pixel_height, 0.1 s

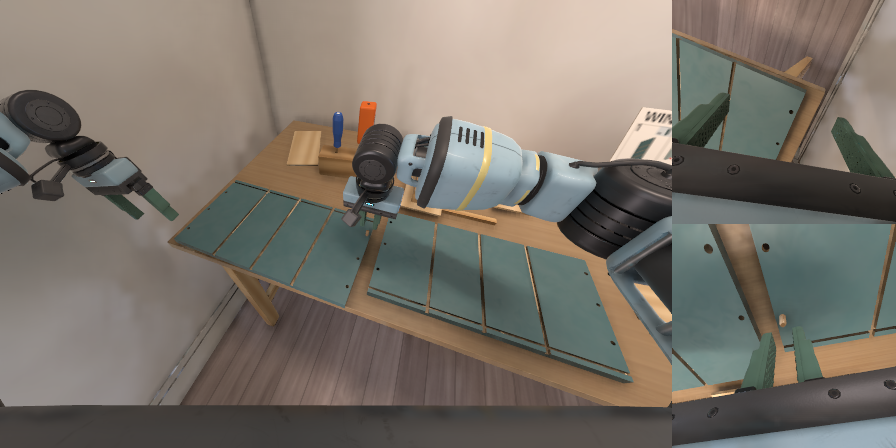R 80 408 348, 6 99 16, -94 0 34, 20. L -401 360 332, 25 97 -6, -93 26 26, 110. Base. Head 0 50. Camera 476, 0 77 64, 100 0 0

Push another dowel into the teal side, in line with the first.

R370215089 L151212116
